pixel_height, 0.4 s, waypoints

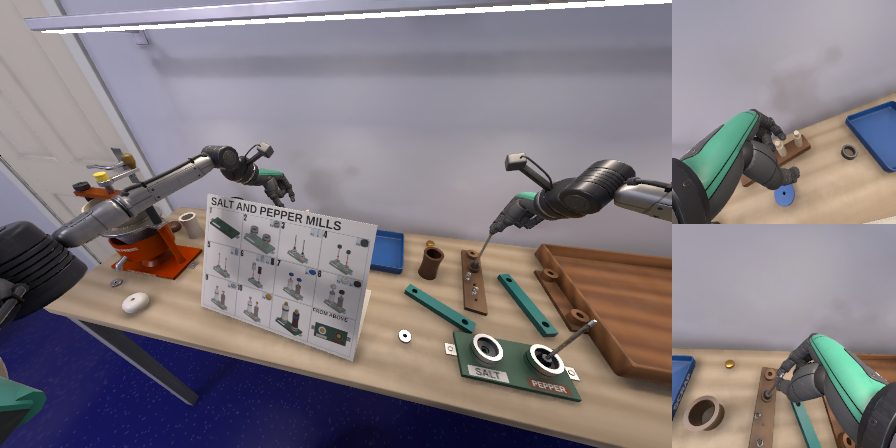R 377 342 423, -26 94 20, 61 0 79, 0, tips 14 37 124, 17 53 126, 6 44 70, -10 40 62, -21 40 55. L -148 351 563, 38 92 -8, -21 0 -98, 31, tips 15 -15 125, 15 -78 126, 6 -44 74, -10 -40 66, -21 -39 60. Base. Camera 503, -1 61 79, 100 2 0

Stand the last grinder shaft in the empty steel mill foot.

R495225165t501511497i502489496m500500495r500501495l500500497 L287202152500500500501t500500500i500500500m500500500r500500501l500500500 B500500500
